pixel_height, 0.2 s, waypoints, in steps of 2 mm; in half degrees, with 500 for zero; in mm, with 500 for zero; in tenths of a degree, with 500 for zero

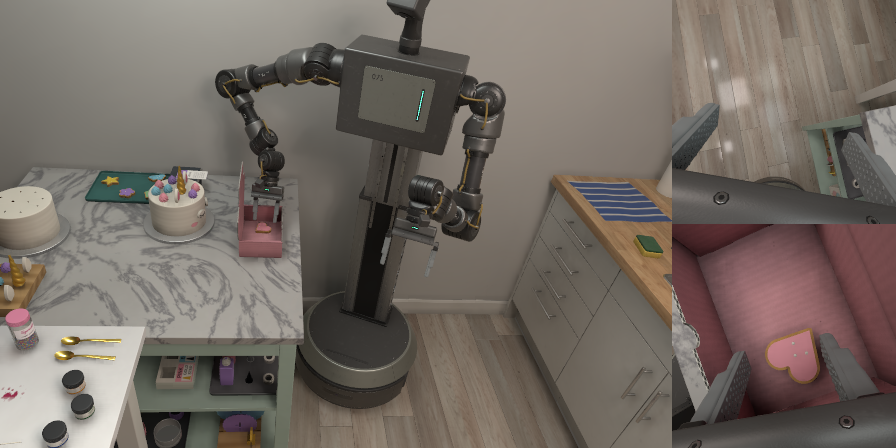R -150 1073 1483, -4 90 -43, -100 0 9, 62. L 272 854 1014, -17 85 -50, -95 0 31, 110. Base. Camera 1953, 6 59 81, 99 -10 0

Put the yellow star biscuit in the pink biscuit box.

R265211453501500499500 L404265549 B500500500
